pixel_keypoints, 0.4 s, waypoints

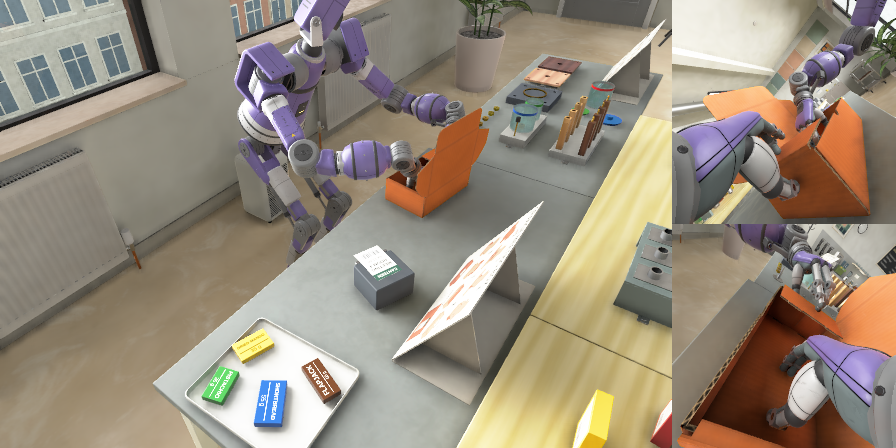R 279 -99 1565, 4 78 62, 81 -39 44, 59, tips 15 11 124, 24 85 125, 6 85 125, -10 40 64. L 390 -231 1623, -7 99 -8, 28 10 96, 60, tips 15 -17 125, 23 -104 125, 6 -81 126, -10 -40 66. Base. Camera 925, -3 -78 -62

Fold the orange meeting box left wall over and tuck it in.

R583413503571466502590451505t500497500i500501500m500501500r500500500 L616352490612405493609401506t501495499i500503501m500504499r500500498 B500500500
